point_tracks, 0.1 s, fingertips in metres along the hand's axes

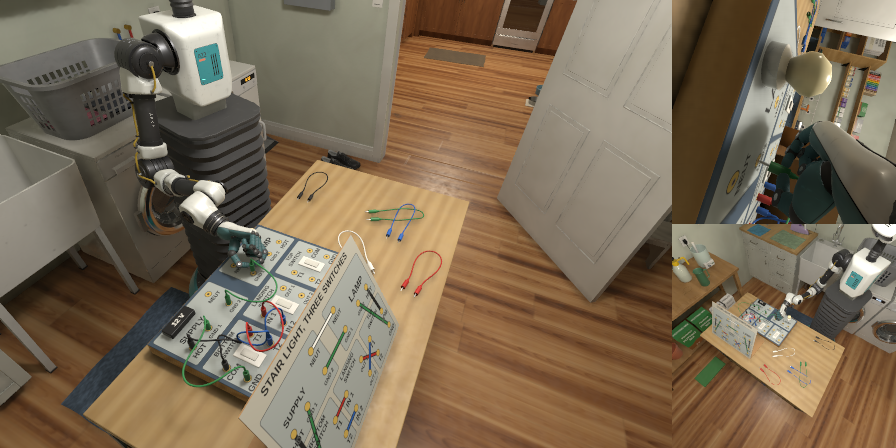R -221 118 984, 31 91 -29, 93 -23 28, 1, tips 17 35 107, 19 57 107, 6 45 63, -10 43 56, -22 41 51. Base. Camera 830, 3 -74 -67
0: (241.4, 226.2, 1.018)
1: (248.2, 268.1, 0.981)
2: (256.0, 266.1, 0.987)
3 thumb: (0.017, 0.035, 0.107)
4 index: (0.019, 0.057, 0.107)
5 middle: (0.006, 0.045, 0.063)
6 ring: (-0.010, 0.043, 0.056)
7 little: (-0.022, 0.041, 0.051)
base: (0.000, 0.000, 0.000)

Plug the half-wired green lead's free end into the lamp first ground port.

0: (241.5, 226.2, 1.019)
1: (248.3, 268.1, 0.981)
2: (255.9, 266.1, 0.987)
3 thumb: (0.020, 0.052, 0.098)
4 index: (0.023, 0.040, 0.094)
6 ring: (-0.011, 0.042, 0.057)
7 little: (-0.021, 0.041, 0.051)
